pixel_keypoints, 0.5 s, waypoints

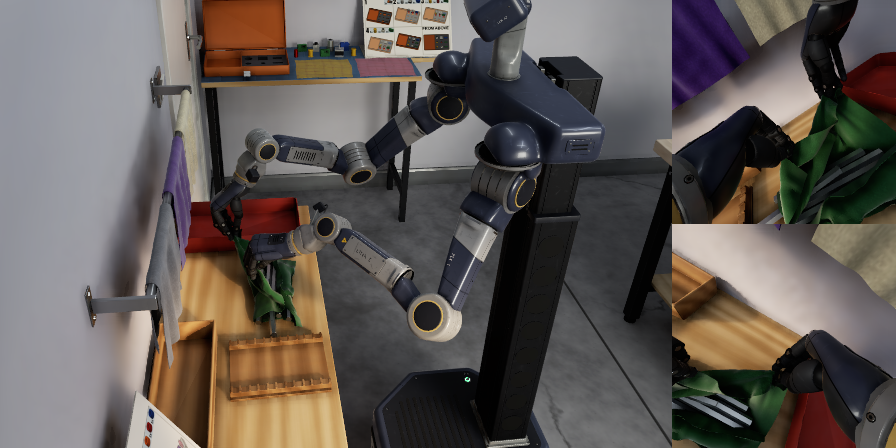R -260 24 1684, 14 91 39, -99 16 -3, 0, tips 15 41 125, 25 50 126, 4 50 125, -13 47 121, -27 49 110. L -189 101 1593, -38 67 64, 92 35 19, 0, tips 15 -44 124, 23 -50 126, 4 -47 126, -12 -47 122, -28 -48 110. Base. Camera 1057, 1 -84 -54

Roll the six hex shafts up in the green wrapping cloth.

R386446500t502520491i495487494m500496497r500501500l500500500 L422509487416564489409561490t502482493i498510496m501506497l500500500 B500500500
